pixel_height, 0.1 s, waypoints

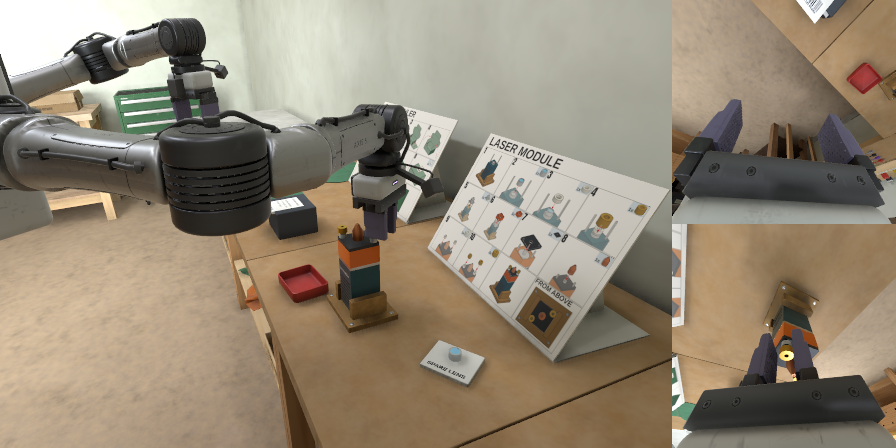R 59 315 687, 0 100 0, -54 0 -84, 22. L -324 164 999, 0 100 0, 77 0 -63, 94. Base. Camera 495, -2 40 91, 100 6 0

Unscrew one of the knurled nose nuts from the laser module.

R376229179500580500500 L197119330 B500500499
